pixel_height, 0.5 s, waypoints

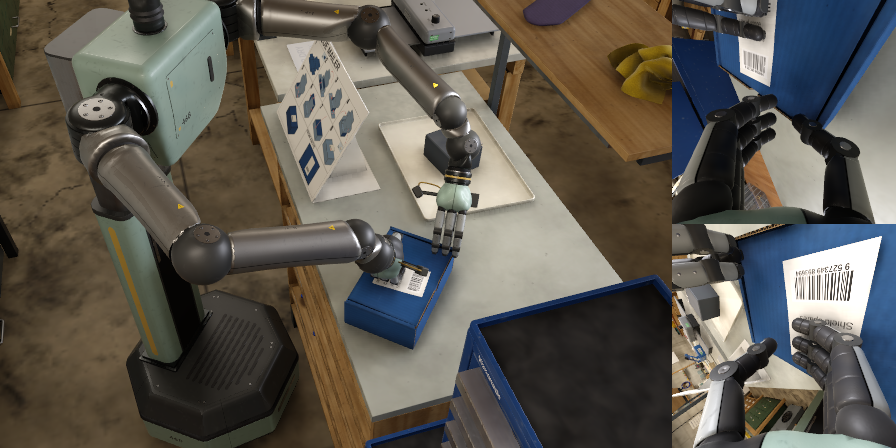R 123 1123 985, 25 75 61, -30 66 -69, 17, tips 0 -17 145, 23 18 147, 0 17 147, -23 17 147. L 242 1119 1014, -15 77 -62, 19 64 75, 17, tips 0 19 145, 23 -17 147, 0 -17 147, -23 -16 147. Base. Camera 1225, 0 72 70, 100 1 0

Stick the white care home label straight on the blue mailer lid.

R403258097501497499504t500500500i500499500m500505501r500509502 L445248102t500500500i500500500m500500500r500500500 B500500500
